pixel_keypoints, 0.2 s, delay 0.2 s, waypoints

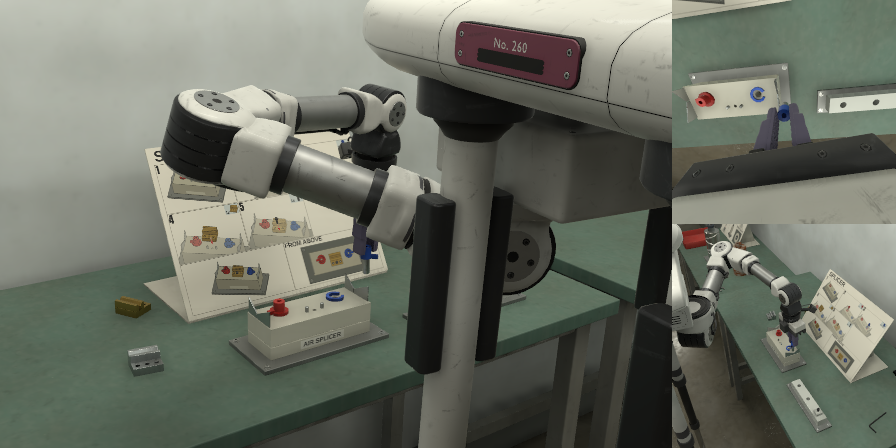R 48 33 1283, -8 92 38, 75 -20 64, 16. Base. Camera 595, 2 -94 -33

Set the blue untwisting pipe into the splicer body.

R513441491500551489502545486 B500500500
